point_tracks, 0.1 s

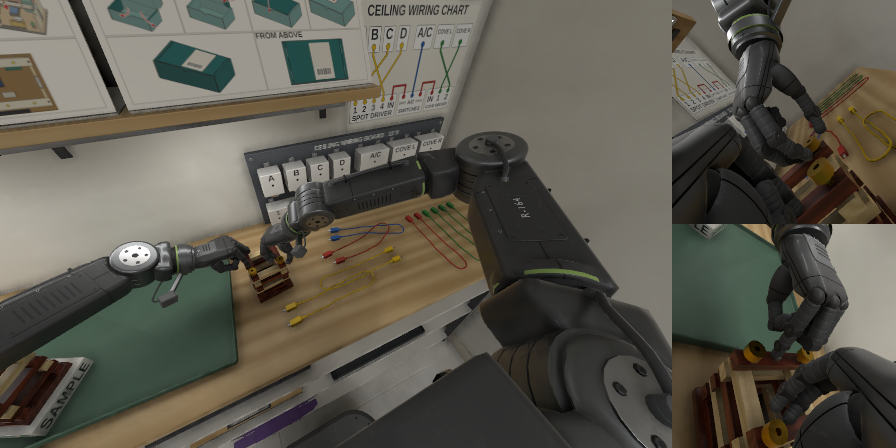R -137 85 548, 0 72 69, -97 -17 18, 29, tips 13 19 104, 20 60 105, 5 60 105, -8 34 56, -18 33 50. L -217 97 545, 41 45 79, -74 67 0, 0, tips 17 -37 68, 15 -40 104, 5 -37 63, -8 -34 56, -19 -33 50. Base. Head -25 44. Camera 565, 0 -72 -69
0: (269.2, 222.1, 0.465)
1: (288.4, 259.8, 0.543)
2: (269.9, 255.8, 0.552)
3: (0.013, 0.019, 0.104)
4: (0.020, 0.060, 0.105)
5: (0.005, 0.060, 0.105)
6: (-0.008, 0.034, 0.056)
7: (-0.018, 0.033, 0.050)
10: (202.3, 244.2, 0.450)
11: (242.6, 265.4, 0.545)
12: (248.7, 259.9, 0.545)
13: (0.017, -0.037, 0.068)
14: (0.015, -0.040, 0.104)
15: (0.005, -0.037, 0.063)
16: (-0.008, -0.034, 0.056)
17: (-0.019, -0.033, 0.050)
base: (0.000, 0.000, 0.000)
head: (-0.435, 0.767)

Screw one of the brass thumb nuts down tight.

0: (268.4, 222.1, 0.467)
1: (287.7, 259.7, 0.545)
2: (269.3, 255.7, 0.554)
4: (0.019, 0.059, 0.105)
7: (-0.017, 0.033, 0.050)
10: (205.7, 248.8, 0.461)
11: (244.0, 269.5, 0.556)
12: (250.0, 264.1, 0.557)
14: (0.019, -0.018, 0.091)
15: (0.005, -0.037, 0.062)
17: (-0.019, -0.032, 0.050)
